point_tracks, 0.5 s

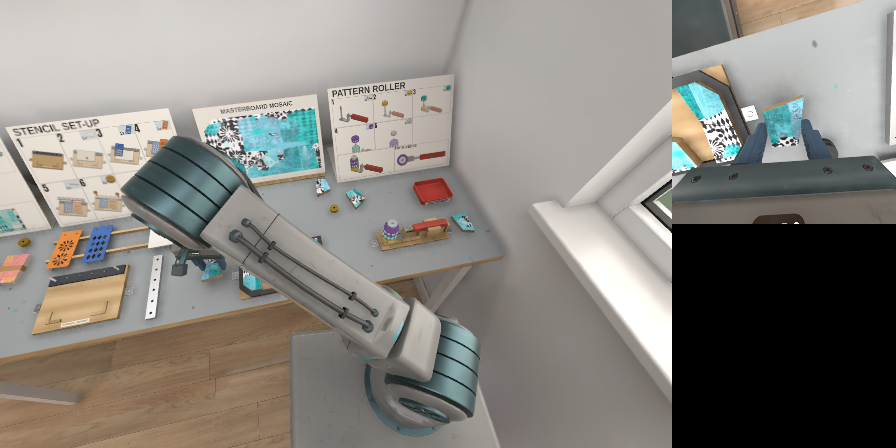R -334 112 799, -1 58 81, -100 3 -4, 44. Base. Camera 1564, 0 -58 -82
0: (195.1, 240.8, 0.701)
1: (223.8, 263.8, 0.800)
2: (199.8, 264.8, 0.798)
base: (0.000, 0.000, 0.000)

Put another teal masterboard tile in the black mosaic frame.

0: (246.3, 221.6, 0.699)
1: (268.7, 246.1, 0.800)
2: (245.1, 248.8, 0.795)
